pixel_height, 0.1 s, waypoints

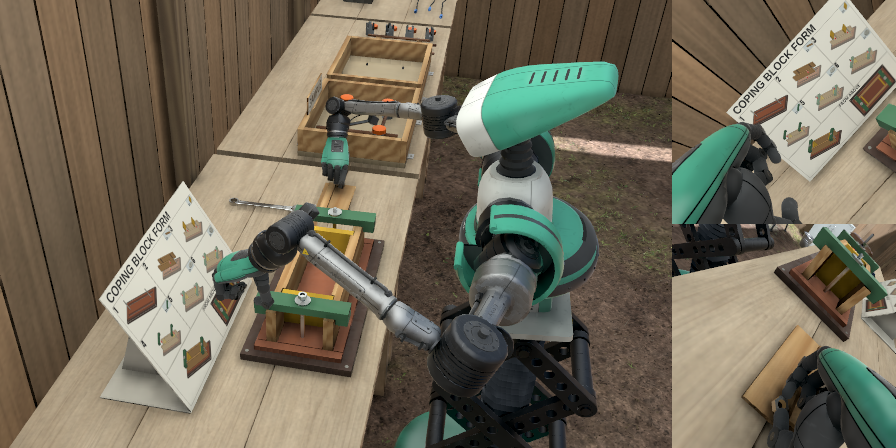R 42 1132 1862, 0 100 0, -3 0 -100, 4, tips 18 32 107, 18 59 109, 7 43 67, -10 40 59, -21 40 54. L -141 873 1030, 0 100 0, 90 0 -44, 25, tips 16 -19 106, 17 -75 108, 6 -43 74, -9 -40 66, -21 -39 59. Base. Camera 1148, 1 56 83, 100 -3 0

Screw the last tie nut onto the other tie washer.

R340180037500500500496t500506497i501492496m500500497r500501498l500501498 L243301275501501500501t500500500m500500500r500500500l500500500 B500499500
